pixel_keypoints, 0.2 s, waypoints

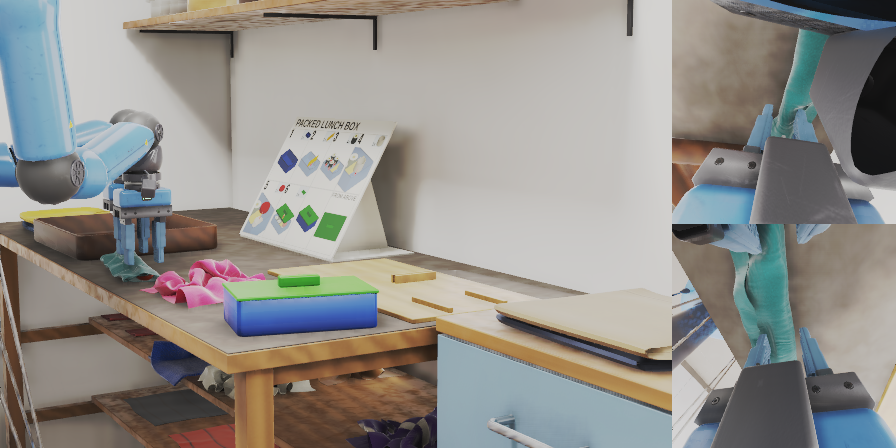R -346 59 1968, 0 99 13, 88 -6 46, 44. L -387 44 2075, 1 99 13, -88 7 -46, 32. Base. Camera 344, -1 -99 -13

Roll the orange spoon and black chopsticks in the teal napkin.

R307448500291549500325545500 L295439500 B500500500
